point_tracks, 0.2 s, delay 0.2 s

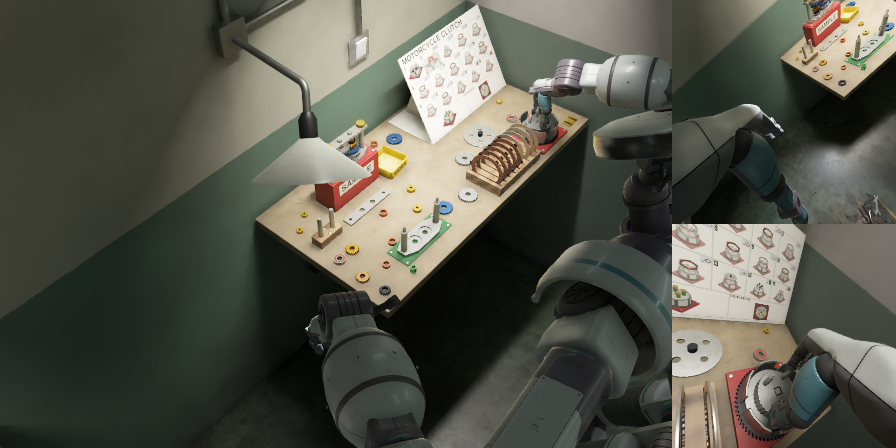R 645 -344 2113, 7 68 73, -3 -73 68, 41, tips 21 16 154, 21 98 155, 8 56 79. L 15 281 1370, 21 80 56, 56 38 -74, 119, tips 22 14 152, 30 -130 154, 6 -130 154. Base. Camera 1428, -6 -68 -73
0: (545.2, 82.8, 2.025)
1: (541.4, 120.4, 2.092)
2: (536.8, 108.5, 2.134)
3: (0.021, 0.016, 0.154)
4: (0.021, 0.098, 0.155)
5: (0.008, 0.056, 0.079)
10: (329.9, 318.1, 1.303)
11: (362.3, 378.8, 1.319)
12: (323.9, 343.0, 1.422)
13: (0.022, 0.014, 0.152)
14: (0.030, -0.130, 0.154)
15: (0.006, -0.130, 0.154)
base: (0.000, 0.000, 0.000)

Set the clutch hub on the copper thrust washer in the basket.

0: (545.3, 82.6, 2.024)
1: (541.4, 120.0, 2.092)
2: (536.9, 108.4, 2.132)
3: (0.022, 0.015, 0.154)
10: (329.9, 318.4, 1.302)
11: (362.3, 379.1, 1.318)
12: (323.9, 343.2, 1.421)
